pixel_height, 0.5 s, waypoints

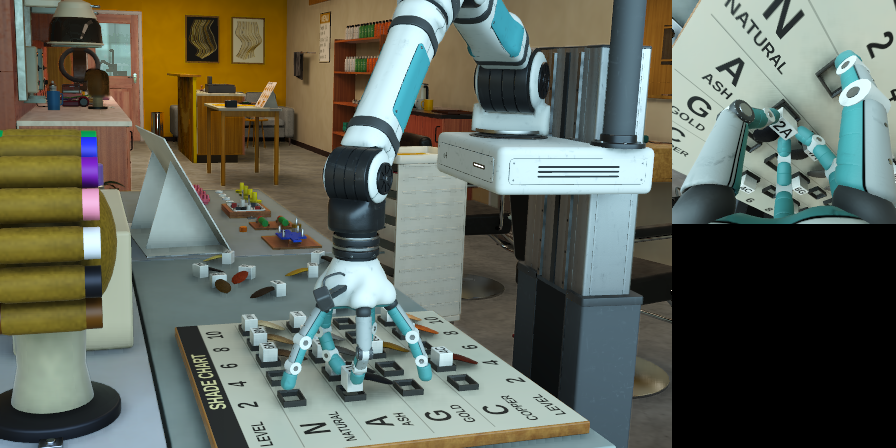R 31 379 1027, 0 100 0, -21 0 98, 27, tips 0 -21 145, 89 -28 146, 13 18 146, -12 18 145, -89 -29 145. Base. Camera 433, 0 18 98, 100 -2 0

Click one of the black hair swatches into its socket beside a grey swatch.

R352381035500501500485t500519489i500499500m490483489r509483489l500500500 B500500500
